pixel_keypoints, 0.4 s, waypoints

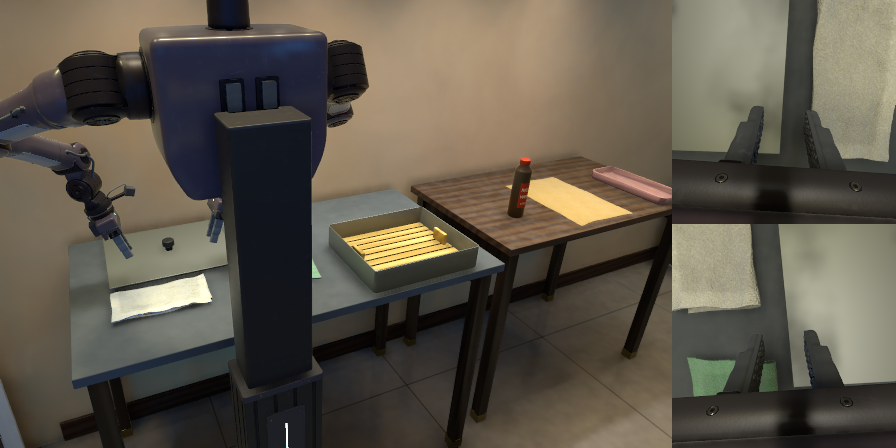R -356 33 1473, -30 92 25, -41 -36 84, 35. L -566 71 1386, 31 81 51, 41 37 -84, 35. Base. Camera 1630, 2 -89 -45

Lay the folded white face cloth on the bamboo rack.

R376470472367536468363526469 L239504455267566453265554455 B500500500
